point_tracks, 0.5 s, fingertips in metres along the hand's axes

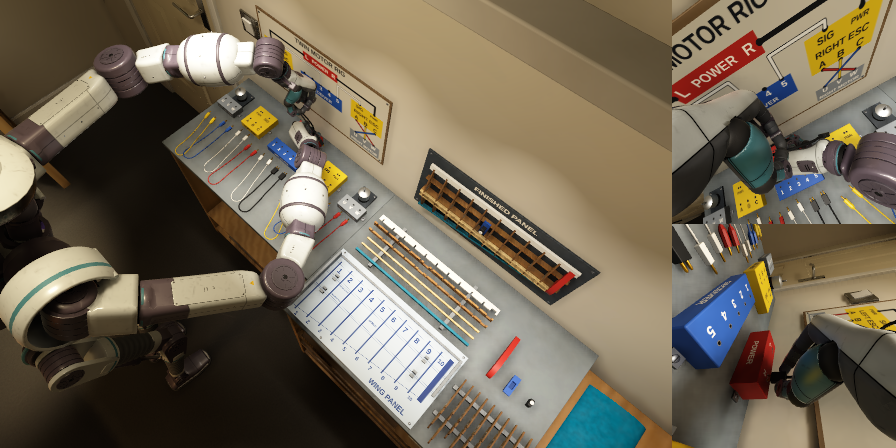R -82 -336 1664, 42 -29 86, -70 -70 11, 2, tips 20 43 153, 24 75 155, 8 56 79. L -118 -357 1463, -13 64 76, -68 50 -54, 0, tips 24 -49 134, 28 -66 136, 9 -56 78. Base. Camera 1421, -1 -43 -90
0: (296.4, 135.5, 1.561)
1: (314.7, 133.4, 1.663)
2: (310.5, 129.3, 1.666)
3 thumb: (0.020, 0.043, 0.153)
4 index: (0.024, 0.075, 0.155)
5 middle: (0.008, 0.056, 0.079)
10: (301.3, 79.5, 1.372)
11: (296.2, 113.3, 1.458)
12: (300.7, 111.0, 1.469)
13 thumb: (0.024, -0.049, 0.134)
14 index: (0.028, -0.066, 0.136)
15 middle: (0.009, -0.056, 0.078)
base: (0.000, 0.000, 0.000)

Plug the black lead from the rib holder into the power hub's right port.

0: (296.8, 136.1, 1.565)
1: (314.8, 133.8, 1.667)
2: (311.0, 130.1, 1.669)
3 thumb: (0.024, 0.051, 0.150)
4 index: (0.025, 0.067, 0.152)
10: (301.4, 79.5, 1.373)
11: (296.4, 113.4, 1.458)
12: (300.8, 111.1, 1.469)
13 thumb: (0.026, -0.064, 0.125)
14 index: (0.031, -0.052, 0.127)
